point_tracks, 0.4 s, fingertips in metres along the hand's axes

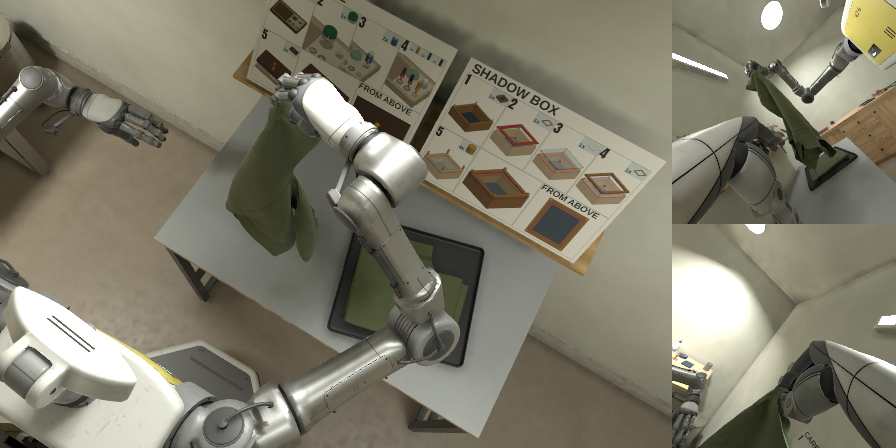R -86 -195 935, -55 -25 80, -44 -73 -53, 0, tips 18 47 133, 23 60 136, 6 58 135, -11 51 131. L -449 -192 1352, 61 49 63, -71 -1 70, 104, tips 9 10 133, 25 -112 135, 7 -113 135, -11 -113 131. Base. Camera 2322, 8 -34 -94
0: (321.5, 109.7, 0.840)
1: (285.1, 107.8, 0.940)
2: (279.2, 97.5, 0.930)
3 thumb: (0.018, 0.047, 0.133)
4 index: (0.023, 0.060, 0.136)
5 middle: (0.006, 0.058, 0.135)
6 ring: (-0.011, 0.051, 0.131)
10: (99.7, 110.0, 1.276)
11: (131.5, 143.6, 1.395)
12: (156.9, 139.0, 1.308)
13 thumb: (0.009, 0.010, 0.133)
14 index: (0.025, -0.112, 0.135)
15 middle: (0.007, -0.113, 0.135)
16 ring: (-0.011, -0.113, 0.131)
base: (0.000, 0.000, 0.000)

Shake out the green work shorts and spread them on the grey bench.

0: (321.5, 109.6, 0.839)
1: (285.1, 107.6, 0.940)
2: (279.1, 97.3, 0.929)
3 thumb: (0.021, 0.074, 0.120)
4 index: (0.021, 0.038, 0.127)
5 middle: (0.006, 0.049, 0.131)
10: (99.7, 110.0, 1.276)
11: (131.4, 143.6, 1.395)
12: (156.9, 138.9, 1.308)
